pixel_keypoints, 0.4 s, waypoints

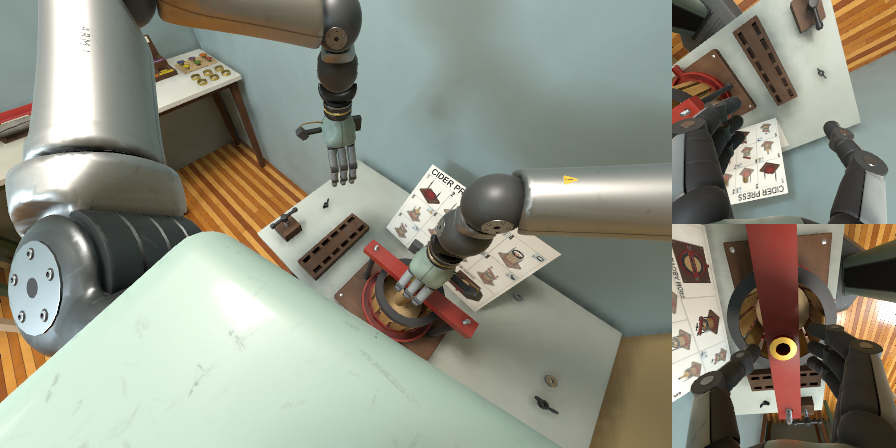R 199 139 546, 0 54 84, -71 59 -39, 54, tips 0 -37 145, 23 35 147, 0 35 146, -23 35 147. L 6 -161 606, 1 53 85, -22 -83 52, 95, tips 0 57 145, 23 -56 147, 0 -56 147, -23 -56 147. Base. Camera 800, 0 -53 -85

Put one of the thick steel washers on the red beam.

R602550475591563483572599477t500500500i500500500m500500500r500500500 L501350499497388503506435496t500500500i500500500m500500500r500500500 B500500500
